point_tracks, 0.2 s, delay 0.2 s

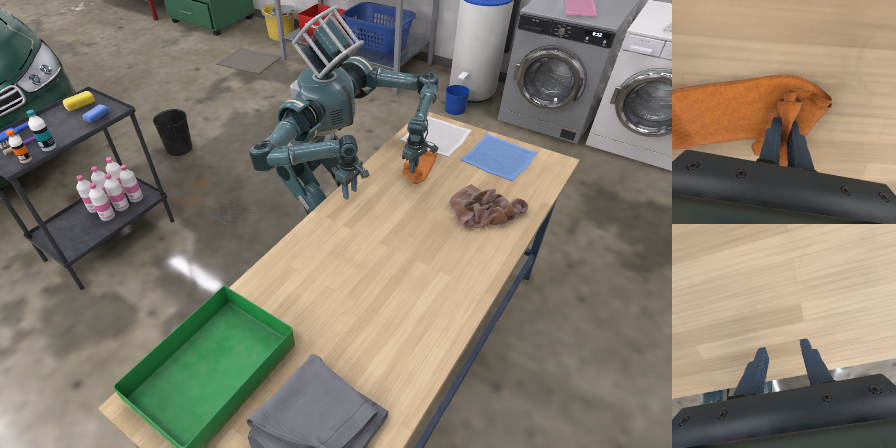R 52 -120 1857, 5 72 69, -59 58 -56, 42. L 332 -235 2119, 4 72 69, -71 51 -48, 10. Base. Camera 1350, -4 -72 -69
0: (348.0, 165.5, 1.774)
1: (353.7, 186.6, 1.875)
2: (344.2, 195.6, 1.840)
10: (414.4, 144.8, 2.036)
11: (410.3, 169.7, 2.112)
12: (414.8, 166.5, 2.127)
base: (0.000, 0.000, 0.000)

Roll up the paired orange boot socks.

0: (348.0, 165.5, 1.774)
1: (353.7, 186.6, 1.874)
2: (344.2, 195.6, 1.840)
10: (417.6, 141.7, 2.042)
11: (410.3, 168.1, 2.104)
12: (414.5, 166.0, 2.122)
